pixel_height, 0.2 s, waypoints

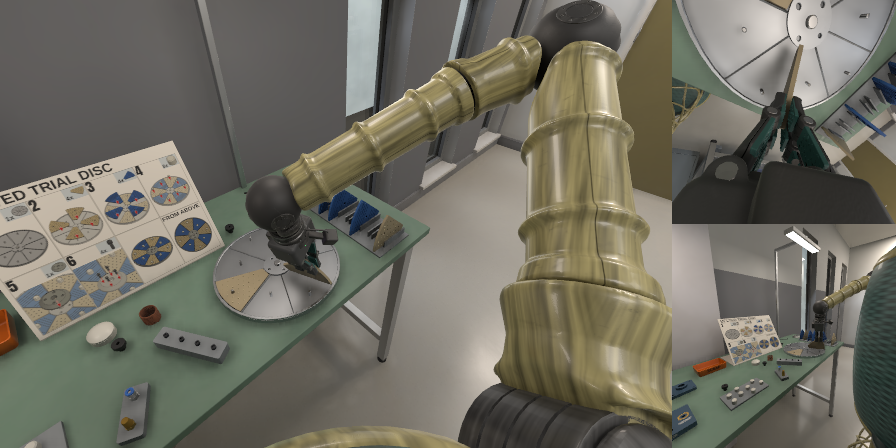R -63 506 453, 14 94 30, 38 -33 86, 6. Base. Head -31 41. Camera 612, 0 65 76, 100 0 0

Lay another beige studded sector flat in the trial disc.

R306264100500500500494 B500500500
